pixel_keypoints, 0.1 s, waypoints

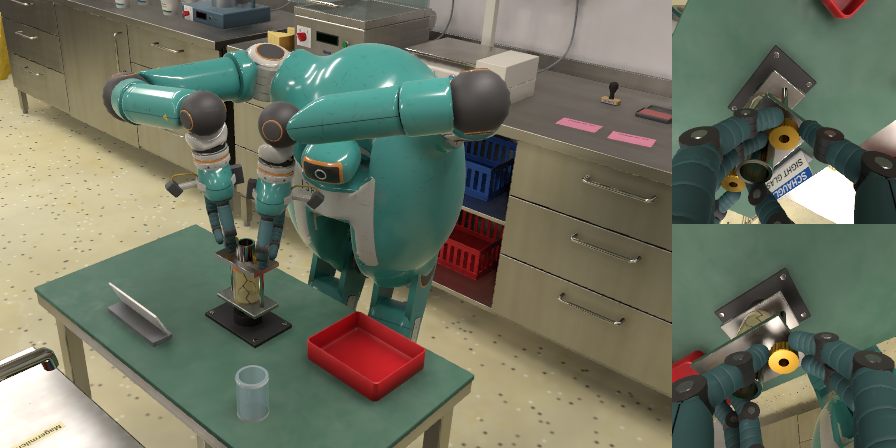R -192 25 1253, 9 86 50, -34 -44 83, 20, tips 0 -20 145, 12 12 144, -12 22 146. L -120 51 1209, -15 87 46, -9 46 -89, 19, tips 0 21 145, 12 -9 144, -12 -21 146. Base. Camera 763, 3 -89 -46

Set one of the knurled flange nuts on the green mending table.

R382424512385527502398510505t500499500i500507502m500500500 L432454489417551500438539493t500499500i500494501m500501500 B500500500
